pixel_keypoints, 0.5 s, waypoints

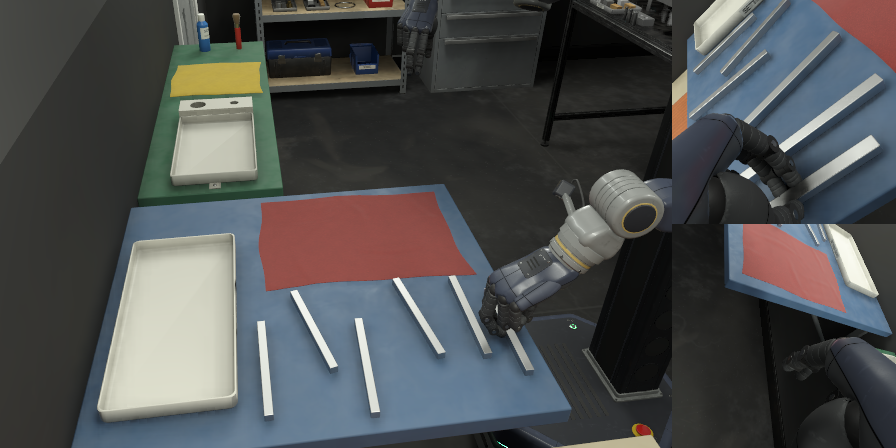R 196 -375 1406, 0 83 56, -38 52 -77, 96, tips 15 -12 123, 24 105 124, 6 106 125, -10 40 66, -22 39 60. L 248 145 881, 0 83 56, 99 -7 9, 7, tips 15 -36 124, 24 -58 124, 6 -58 125, -10 -40 61, -21 -40 55. Base. Camera 630, 0 -83 -56

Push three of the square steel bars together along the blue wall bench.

R588176500t500500500i499500500m500500500r500500500l500500500 L685538491677638492664639492t502483494i499506498m500509496r500499496l500500497
